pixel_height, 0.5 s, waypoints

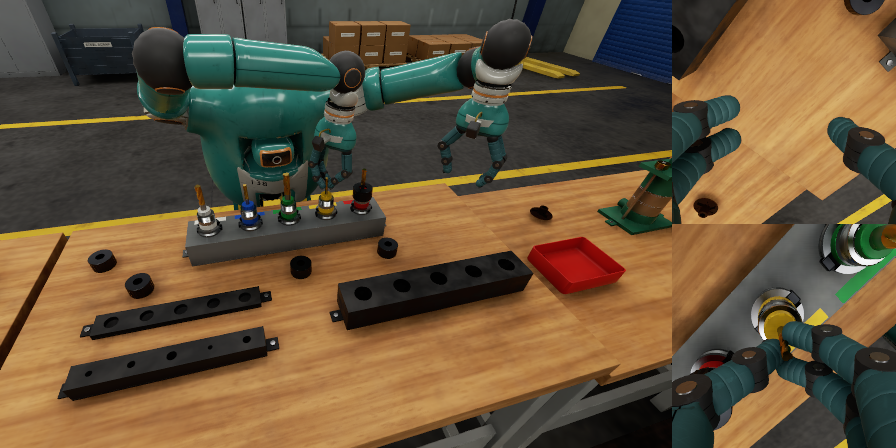R -5 399 643, -12 99 -2, -89 -10 44, 0, tips 0 -7 145, 12 7 147, -12 2 145. L 278 337 594, 0 100 0, -82 0 57, 55, tips 0 37 145, 12 -35 147, -12 -35 146. Base. Camera 549, 2 63 78, 100 -3 0

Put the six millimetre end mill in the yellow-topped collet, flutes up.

R327176162500500500519t500485500i500514499m500516501 L431193162500463500499t500499500i500500499m500500500 B500500500
